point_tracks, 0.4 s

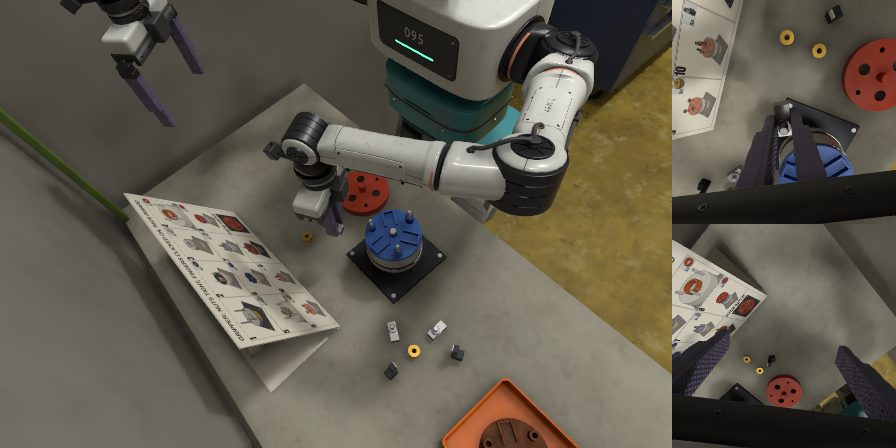R -293 -249 787, 17 49 86, 23 -86 45, 128. L -3 2 831, 16 50 85, 35 -84 42, 17. Base. Camera 866, -16 -49 -86
0: (146.2, 37.1, 0.684)
1: (165.3, 121.4, 0.753)
2: (196.3, 65.2, 0.820)
10: (322.6, 190.5, 0.728)
11: (336.7, 216.4, 0.838)
12: (330.2, 231.8, 0.823)
base: (0.000, 0.000, 0.000)

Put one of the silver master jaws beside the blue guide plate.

0: (146.3, 36.9, 0.684)
1: (165.3, 121.2, 0.753)
2: (196.3, 65.1, 0.819)
10: (372.4, 180.4, 0.677)
11: (379.7, 212.8, 0.784)
12: (376.4, 221.6, 0.776)
